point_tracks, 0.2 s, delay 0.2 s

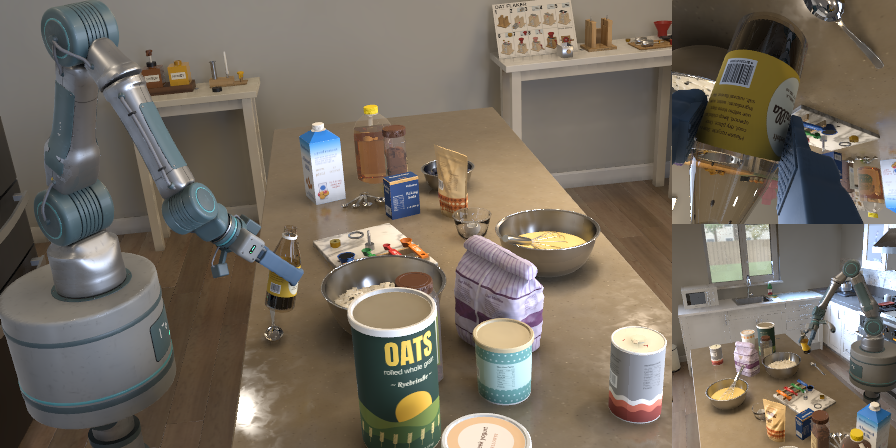R -116 82 1601, 59 44 68, -60 -33 73, 61. Base. Camera 853, -10 -92 -39
0: (236.8, 238.2, 1.520)
1: (288.1, 271.3, 1.572)
2: (266.2, 256.5, 1.631)
base: (0.000, 0.000, 0.000)

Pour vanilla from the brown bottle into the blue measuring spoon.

0: (228.9, 284.6, 1.459)
1: (282.3, 302.4, 1.533)
2: (256.2, 293.4, 1.575)
